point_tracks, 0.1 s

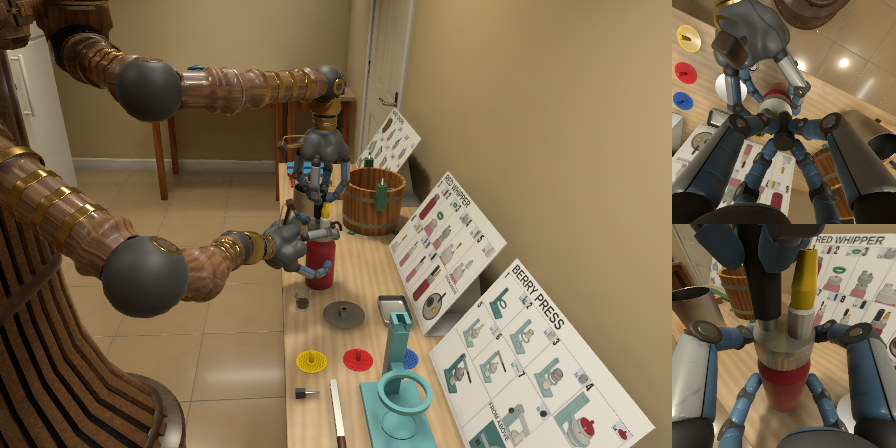R -47 54 1277, 63 0 77, 31 92 -25, 96, tips 0 -58 178, 58 1 178, 5 57 178, -56 -6 178. L -39 -74 1235, -6 88 48, -97 -17 19, 26, tips 0 23 178, 23 0 178, 0 -22 178, -23 0 178. Base. Camera 783, 6 -88 -47
0: (285.1, 245.0, 1.184)
1: (311.0, 223.2, 1.291)
2: (324.0, 263.6, 1.262)
3: (0.000, -0.058, 0.178)
4: (0.058, 0.001, 0.178)
5: (0.005, 0.057, 0.178)
6: (-0.056, -0.006, 0.178)
10: (322.0, 149.8, 1.178)
11: (311.2, 192.8, 1.239)
12: (328.3, 195.6, 1.231)
13: (0.000, 0.023, 0.178)
14: (0.023, 0.000, 0.178)
15: (0.000, -0.022, 0.178)
16: (-0.023, 0.000, 0.178)
base: (0.000, 0.000, 0.000)

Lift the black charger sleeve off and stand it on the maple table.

0: (285.0, 245.8, 1.185)
1: (311.7, 226.0, 1.290)
2: (323.3, 261.3, 1.265)
3: (0.002, -0.038, 0.173)
4: (0.030, -0.017, 0.168)
5: (-0.017, 0.030, 0.168)
6: (-0.030, 0.017, 0.168)
10: (322.3, 146.6, 1.173)
11: (314.3, 190.3, 1.233)
12: (325.8, 192.2, 1.228)
13: (0.000, 0.016, 0.175)
14: (0.013, 0.001, 0.173)
15: (0.000, -0.012, 0.173)
16: (-0.013, 0.000, 0.173)
